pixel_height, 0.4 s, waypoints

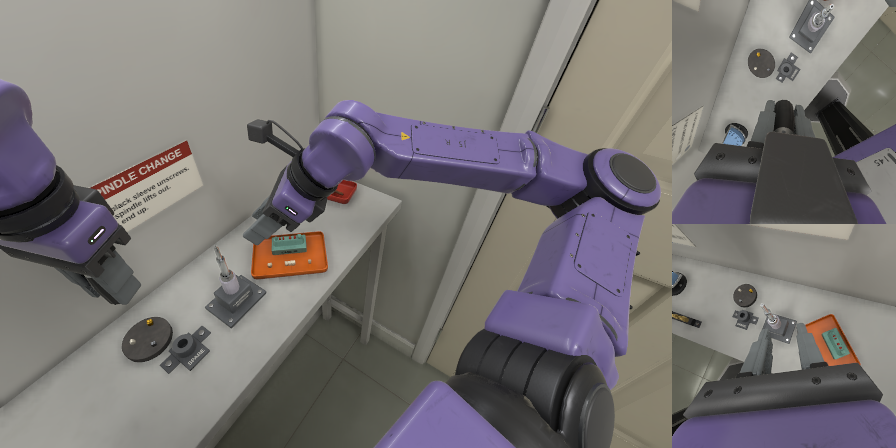R -122 349 359, -66 75 8, 12 1 99, 36. L -259 304 213, -2 100 9, 97 4 -23, 27. Base. Camera 533, 0 69 72, 100 0 0

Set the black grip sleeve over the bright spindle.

R308190196501524501500 L192229215490500498473 B500500500
